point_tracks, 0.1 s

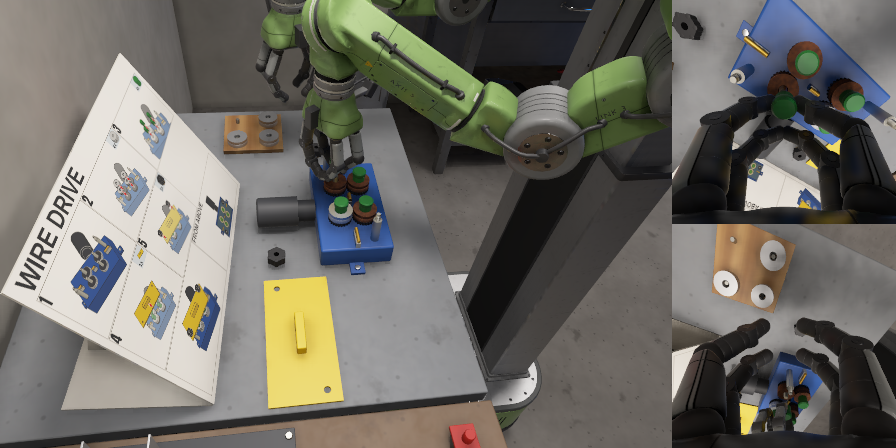R -84 -254 894, -6 67 74, 88 -32 36, 26, tips 19 -21 147, 18 20 146, -18 21 146, -18 -21 146. L -12 -94 807, -6 67 74, 67 58 -47, 13, tips 19 14 144, 18 -14 145, -18 -5 144, -18 5 144. Base. Camera 635, 6 -67 -74
0: (288.8, 23.2, 0.805)
1: (278.4, 89.1, 0.885)
2: (300.8, 83.8, 0.902)
3: (0.019, -0.021, 0.147)
4: (0.018, 0.020, 0.146)
5: (-0.018, 0.021, 0.146)
6: (-0.018, -0.021, 0.146)
10: (331.8, 106.0, 0.718)
11: (334.3, 171.8, 0.799)
12: (321.4, 161.7, 0.814)
13: (0.019, 0.014, 0.144)
14: (0.018, -0.014, 0.145)
15: (-0.018, -0.005, 0.144)
16: (-0.018, 0.005, 0.144)
base: (0.000, 0.000, 0.000)

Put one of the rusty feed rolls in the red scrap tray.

0: (295.8, 32.3, 0.791)
1: (283.4, 95.7, 0.877)
2: (308.6, 95.5, 0.882)
4: (0.018, 0.021, 0.147)
10: (328.2, 105.4, 0.681)
11: (328.7, 172.3, 0.765)
12: (320.5, 165.8, 0.775)
13: (0.019, -0.014, 0.129)
14: (0.018, 0.027, 0.118)
15: (-0.018, 0.031, 0.116)
16: (-0.018, -0.031, 0.116)
